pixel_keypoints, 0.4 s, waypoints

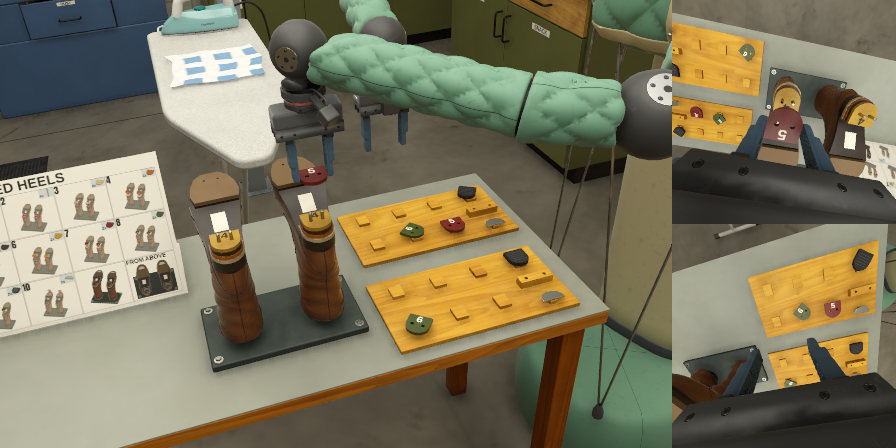R 99 -168 1341, 6 82 57, 96 -21 19, 63. L -39 -89 1103, 8 82 57, -97 20 -16, 46. Base. Camera 886, -7 -82 -57

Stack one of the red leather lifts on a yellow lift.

R602351548582434546619423546 L466320501457425500490414501 B500500500
